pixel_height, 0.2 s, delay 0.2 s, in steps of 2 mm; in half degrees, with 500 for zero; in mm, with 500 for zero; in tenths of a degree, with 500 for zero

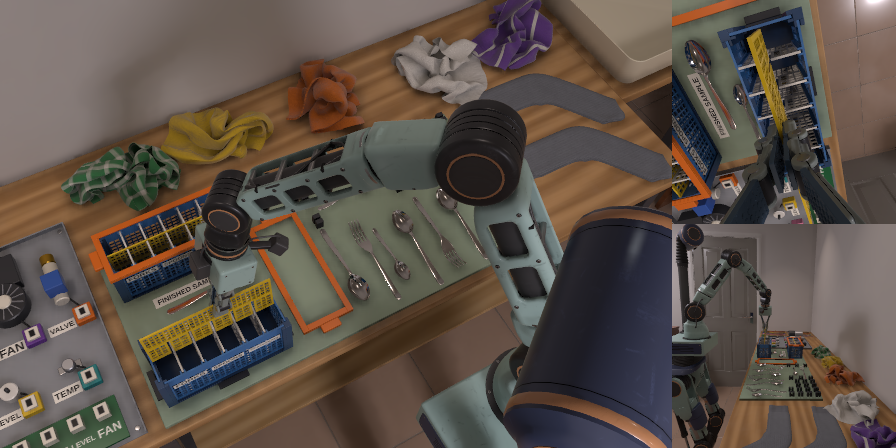R -170 1084 490, -17 98 -9, 48 0 -88, 2. Base. Camera 2134, 2 86 51, 100 -2 0

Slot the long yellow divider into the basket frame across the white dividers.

R219305521500500500498 B500500500
